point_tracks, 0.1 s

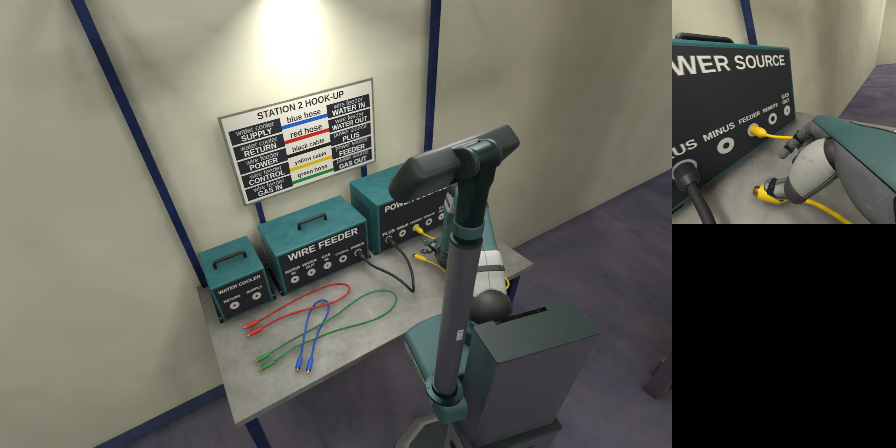R 383 100 1542, -45 22 87, 68 -55 49, 20, tips 15 22 124, 16 72 126, 6 43 74. Base. Camera 1977, -10 -80 -59
0: (445.5, 241.6, 1.438)
1: (422.7, 249.4, 1.532)
2: (428.0, 243.9, 1.552)
3: (0.015, 0.022, 0.124)
4: (0.016, 0.072, 0.126)
5: (0.006, 0.043, 0.074)
base: (0.000, 0.000, 0.000)

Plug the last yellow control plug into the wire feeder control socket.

0: (450.2, 247.9, 1.442)
1: (427.6, 254.7, 1.538)
2: (433.1, 249.3, 1.557)
4: (0.015, 0.072, 0.126)
